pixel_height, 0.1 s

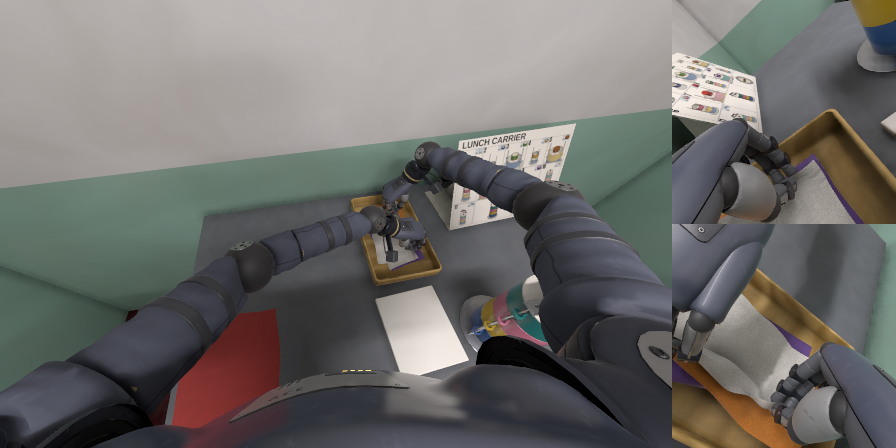R 213 617 502, 25 97 4, -95 25 -18, 0, tips 15 44 122, 21 55 126, 4 53 124, -12 49 122, -28 51 109. L 240 622 355, 24 97 4, -95 24 -18, 0, tips 16 -44 122, 21 -58 125, 4 -58 125, -13 -53 122, -28 -56 109. Base. Head -9 54. Camera 665, 0 81 58, 100 0 0

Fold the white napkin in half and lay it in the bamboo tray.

R395209050t502511496i500490496m500498499r500500500l500500500 L410246045t500492497i499507498m500504499r500500500l500500500 E500499
